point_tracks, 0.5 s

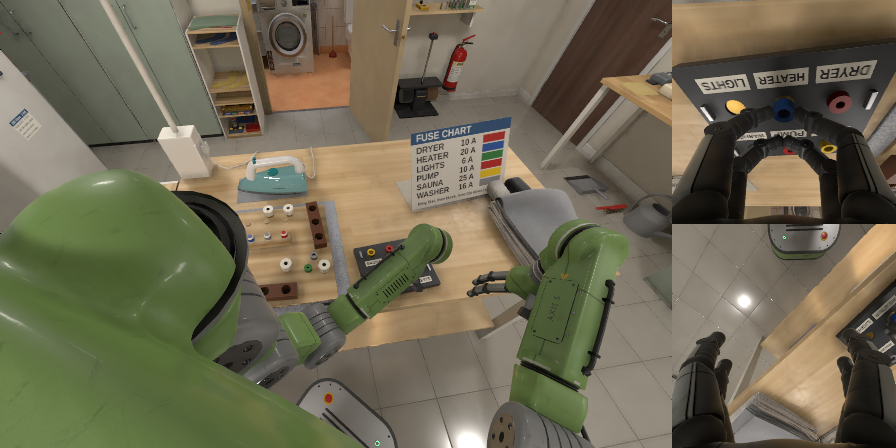R 399 191 620, 0 61 80, -80 -48 37, 126, tips 18 -74 147, 18 74 147, -18 74 147, -18 -74 147. L 197 130 812, -2 34 94, -100 7 -5, 19, tips 18 17 146, 18 -18 146, -18 -6 142, -18 6 142. Base. Head 37 53. Camera 768, 0 -60 -80
0: (535.1, 282.3, 0.525)
1: (537.8, 323.2, 0.594)
2: (473.6, 286.4, 0.647)
3: (0.018, -0.074, 0.147)
4: (0.018, 0.074, 0.147)
5: (-0.018, 0.074, 0.147)
6: (-0.018, -0.074, 0.147)
10: (410.3, 256.4, 0.699)
11: (392.7, 265.5, 0.811)
12: (405.1, 264.5, 0.813)
13: (0.018, 0.017, 0.146)
14: (0.018, -0.018, 0.146)
15: (-0.018, -0.006, 0.142)
16: (-0.018, 0.006, 0.142)
base: (0.000, 0.000, 0.000)
head: (0.648, 0.920)

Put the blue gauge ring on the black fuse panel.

0: (535.2, 282.3, 0.525)
1: (537.8, 323.2, 0.594)
2: (473.7, 286.4, 0.647)
10: (409.7, 255.9, 0.700)
11: (394.6, 265.0, 0.812)
12: (402.3, 264.3, 0.813)
13: (0.018, 0.006, 0.142)
14: (0.018, -0.002, 0.140)
15: (-0.018, -0.002, 0.140)
16: (-0.018, 0.001, 0.140)
head: (0.647, 0.920)
